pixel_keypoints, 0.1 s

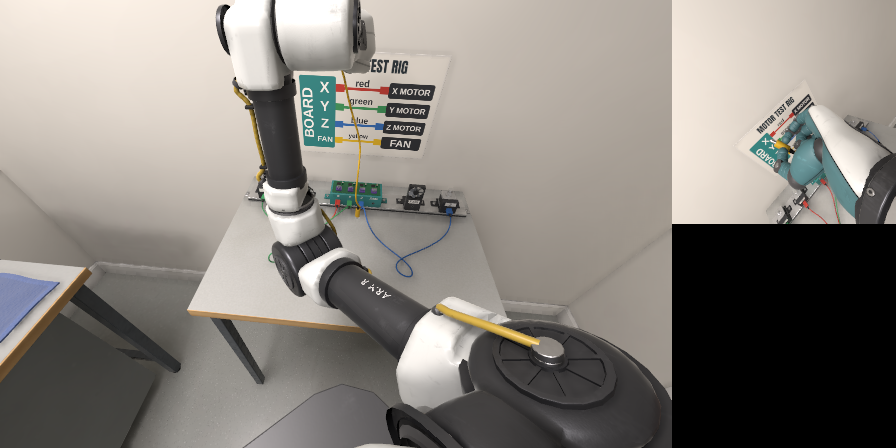R -16 -303 455, -47 -33 82, 87 -34 36, 1, tips 18 34 106, 19 56 108, 6 44 65, -10 42 58, -22 41 52. Base. Head -34 45. Camera 631, 2 -69 -72

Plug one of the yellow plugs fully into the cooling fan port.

R529198500485228502494227498t500504498i501496497m500500499r500500500l500500500 B500500500
